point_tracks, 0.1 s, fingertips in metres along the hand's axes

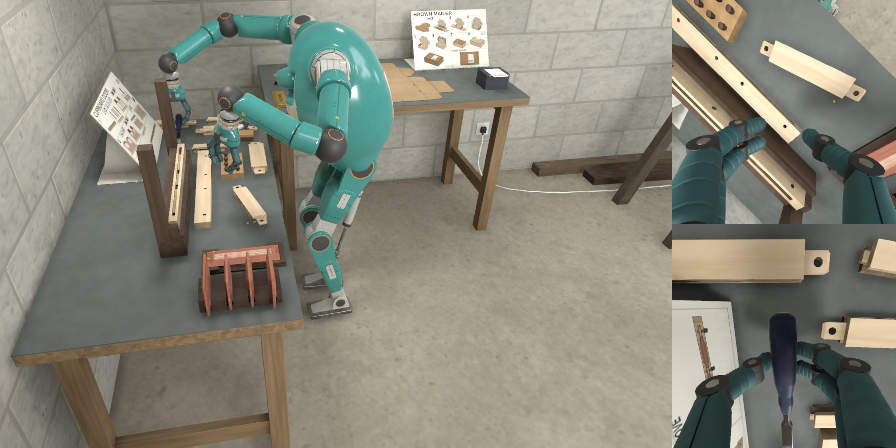R -641 -422 2121, -2 80 60, 97 -13 20, 20, tips 0 -19 145, 12 19 146, -12 18 146. L -337 -181 1571, -23 69 69, 74 59 -34, 39, tips 0 29 145, 12 -27 146, -12 -28 146. Base. Camera 1703, 1 -82 -57
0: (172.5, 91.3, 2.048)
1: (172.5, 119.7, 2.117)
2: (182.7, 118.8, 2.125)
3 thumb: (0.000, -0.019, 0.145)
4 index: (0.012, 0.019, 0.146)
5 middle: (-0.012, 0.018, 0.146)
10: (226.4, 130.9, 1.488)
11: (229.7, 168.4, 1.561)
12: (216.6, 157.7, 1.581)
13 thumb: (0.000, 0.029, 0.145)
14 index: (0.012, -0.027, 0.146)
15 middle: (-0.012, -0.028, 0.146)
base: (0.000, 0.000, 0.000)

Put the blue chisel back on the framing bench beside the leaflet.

0: (172.1, 92.1, 2.054)
1: (173.8, 120.5, 2.123)
2: (180.4, 119.9, 2.128)
3 thumb: (0.000, 0.008, 0.133)
4 index: (0.012, -0.004, 0.136)
5 middle: (-0.012, -0.005, 0.135)
10: (226.4, 131.0, 1.488)
11: (229.7, 168.5, 1.561)
12: (216.6, 157.8, 1.581)
15 middle: (-0.012, -0.027, 0.146)
